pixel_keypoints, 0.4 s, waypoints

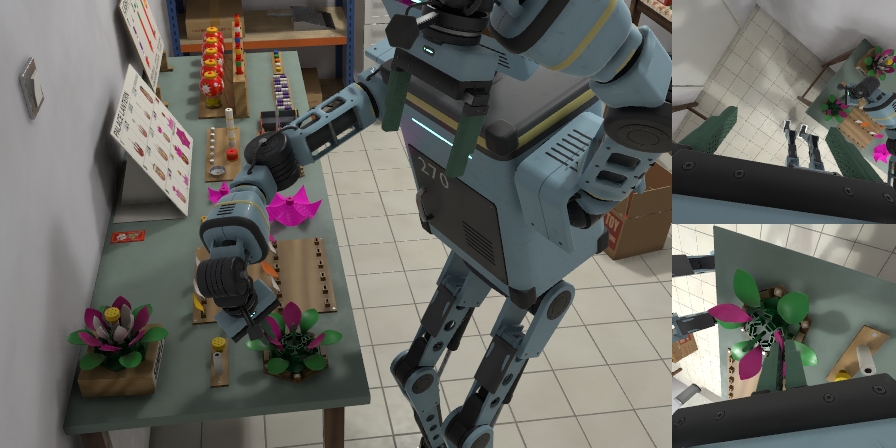R -136 220 1389, 30 61 73, -74 64 -23, 5. L 98 -93 803, -18 86 49, -52 -50 69, 110. Base. Camera 1084, 0 -81 -59

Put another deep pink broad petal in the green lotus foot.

R406621503434663502426673503 L611222500 B500500500
